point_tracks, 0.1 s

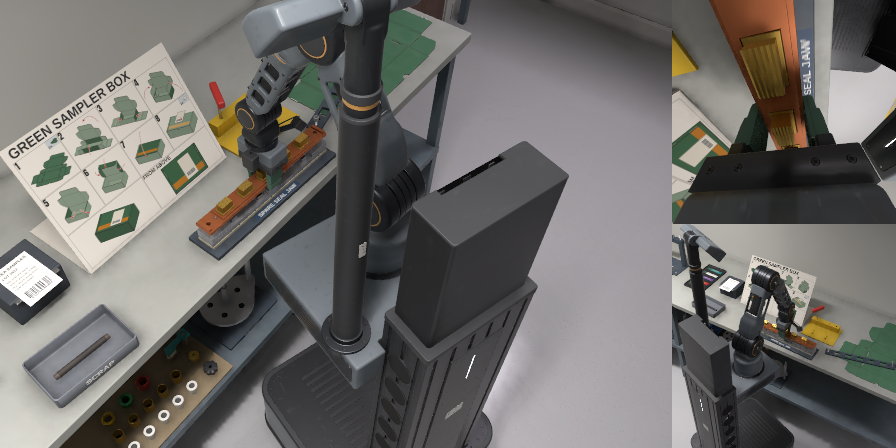R -156 -106 1504, -1 64 77, 79 48 -39, 44. Base. Camera 1168, 2 -63 -77
0: (260.0, 134.4, 1.411)
1: (253.3, 168.1, 1.516)
2: (275.0, 181.3, 1.491)
base: (0.000, 0.000, 0.000)

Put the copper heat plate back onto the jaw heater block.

0: (260.0, 132.6, 1.408)
1: (254.8, 167.6, 1.511)
2: (273.2, 178.7, 1.490)
